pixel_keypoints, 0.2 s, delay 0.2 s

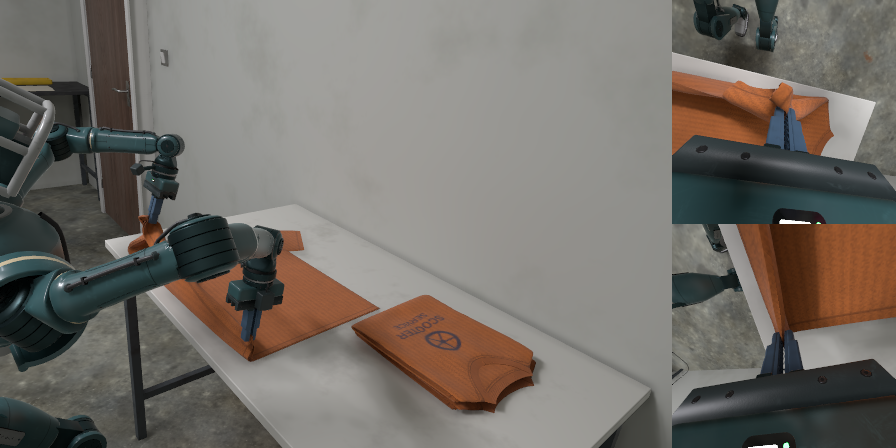R -186 235 1080, -20 95 25, 74 -2 67, 4. L -506 -15 1398, -30 94 18, -64 -34 69, 3. Base. Camera 1491, 8 -93 -37

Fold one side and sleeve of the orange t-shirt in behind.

R429584511412662506424659511 L346429525333487521335490525
